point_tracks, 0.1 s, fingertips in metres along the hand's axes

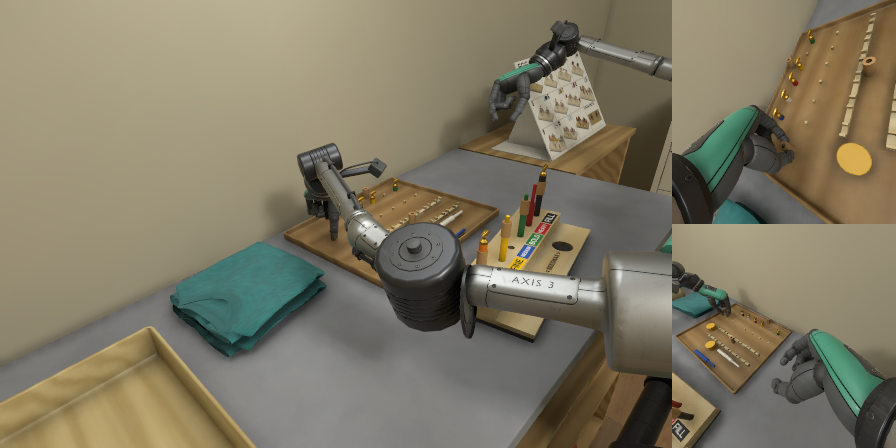R 401 -257 1030, -20 98 -5, -89 -16 43, 13, tips 15 27 124, 16 67 125, 6 43 74, -10 40 66, -21 39 60. L -4 13 926, 7 87 48, 4 48 -88, 3, tips 15 -35 124, 16 -61 125, 7 -44 66, -9 -41 59, -21 -40 53. Base. Camera 489, -7 -87 -48
0: (512.5, 66.7, 1.037)
1: (510.8, 115.4, 1.023)
2: (496.2, 114.6, 1.037)
3 thumb: (0.015, 0.027, 0.124)
4 index: (0.016, 0.067, 0.125)
5 middle: (0.006, 0.043, 0.074)
6 ring: (-0.010, 0.040, 0.066)
7 little: (-0.021, 0.039, 0.060)
10: (329.0, 177.2, 0.869)
11: (333.3, 231.7, 0.916)
12: (332.9, 226.5, 0.936)
13 thumb: (0.015, -0.035, 0.124)
14 index: (0.016, -0.061, 0.125)
15 middle: (0.007, -0.044, 0.066)
16 ring: (-0.009, -0.041, 0.059)
17 little: (-0.021, -0.040, 0.053)
base: (0.000, 0.000, 0.000)

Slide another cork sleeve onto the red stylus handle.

0: (512.6, 66.7, 1.037)
1: (510.9, 115.3, 1.023)
2: (496.3, 114.6, 1.037)
3 thumb: (0.016, 0.027, 0.124)
4 index: (0.015, 0.066, 0.125)
6 ring: (-0.010, 0.040, 0.065)
7 little: (-0.021, 0.039, 0.059)
10: (331.9, 170.0, 0.860)
11: (336.1, 225.0, 0.909)
12: (335.7, 220.5, 0.927)
13 thumb: (0.016, -0.041, 0.123)
14 index: (0.017, -0.056, 0.124)
15 middle: (0.007, -0.044, 0.067)
16 ring: (-0.009, -0.041, 0.058)
